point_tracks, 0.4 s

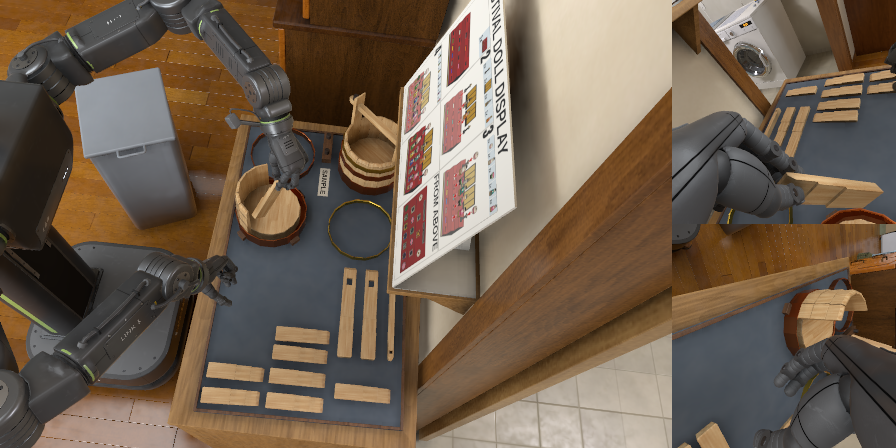R -214 134 1055, 48 62 62, -7 -68 73, 39, tips 13 14 104, 20 65 105, 5 65 105, -8 34 55, -18 33 50. L -115 -85 1091, -21 55 81, -64 -71 31, 2, tips 12 -31 105, 21 -44 106, 5 -46 105, -9 -35 47, -18 -35 43. Base. Camera 1183, 6 -46 -89
0: (188.0, 255.5, 0.981)
1: (226.3, 302.0, 1.034)
2: (228.6, 279.3, 1.077)
3: (0.013, 0.014, 0.104)
4: (0.020, 0.065, 0.105)
5: (0.005, 0.065, 0.105)
6: (-0.008, 0.034, 0.055)
7: (-0.018, 0.033, 0.050)
10: (287.5, 142.6, 0.994)
11: (276.1, 178.0, 1.095)
12: (282.5, 185.4, 1.088)
13: (0.012, -0.031, 0.105)
14: (0.021, -0.044, 0.106)
15: (0.005, -0.046, 0.105)
16: (-0.009, -0.035, 0.047)
17: (-0.018, -0.035, 0.043)
base: (0.000, 0.000, 0.000)

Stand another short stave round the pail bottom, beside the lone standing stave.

0: (209.3, 326.4, 0.957)
1: (221.5, 362.0, 1.045)
2: (225.8, 333.2, 1.075)
3: (0.013, 0.013, 0.104)
4: (0.019, 0.065, 0.105)
5: (0.006, 0.065, 0.105)
6: (-0.008, 0.034, 0.056)
10: (283.9, 130.6, 1.035)
11: (288.4, 164.2, 1.143)
12: (289.4, 171.5, 1.133)
13: (0.016, -0.046, 0.099)
14: (0.019, -0.036, 0.104)
15: (0.004, -0.040, 0.102)
17: (-0.018, -0.034, 0.044)
